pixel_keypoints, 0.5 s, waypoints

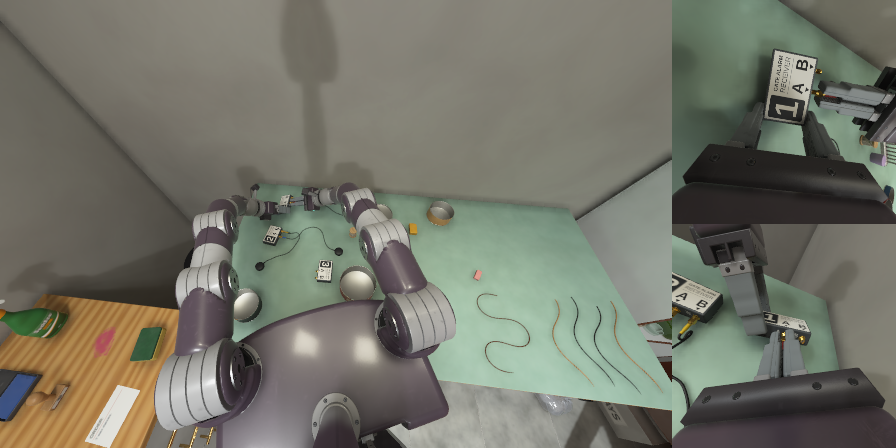R -186 -97 1000, -86 8 51, -6 -100 4, 8. L -241 -57 1005, 52 4 85, 85 -8 -52, 54. Base. Camera 841, 0 -56 -83

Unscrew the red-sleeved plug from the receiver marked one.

R483459484461467486461463485 L424475500451478503441481496 B500500500
